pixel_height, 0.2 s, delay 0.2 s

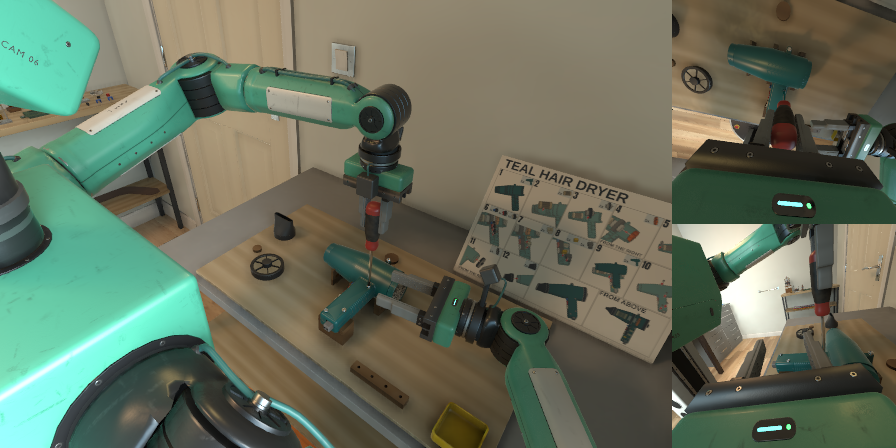R 104 475 472, -87 0 49, 49 1 87, 56. L 77 407 575, 1 100 0, 82 -1 -57, 29. Base. Camera 651, 1 58 81, 100 -2 0

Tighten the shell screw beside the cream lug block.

R390288176500500500500 L374221246500567500471 B500500500
